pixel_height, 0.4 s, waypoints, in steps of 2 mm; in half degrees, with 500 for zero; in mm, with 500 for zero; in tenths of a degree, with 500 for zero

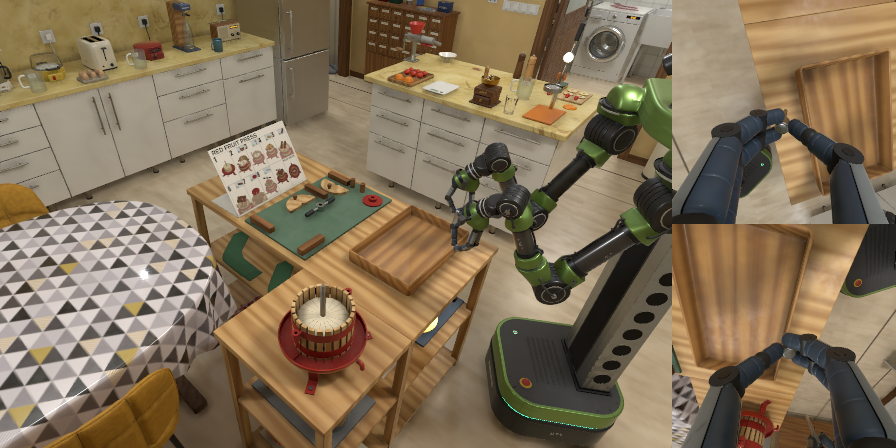R 448 859 1237, -10 99 -7, 91 6 -41, 2, tips 0 -8 144, 12 6 145, -12 15 146. L 402 846 1027, -29 96 -1, -50 -14 86, 4, tips 0 12 144, 12 -8 146, -12 -9 146. Base. Camera 1844, 1 60 80, 100 -2 0

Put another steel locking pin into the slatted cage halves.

R456209493500500500498t500510495i500497499m500485494 L457244499500500499496t500488495i500508496m500511495 B501579484
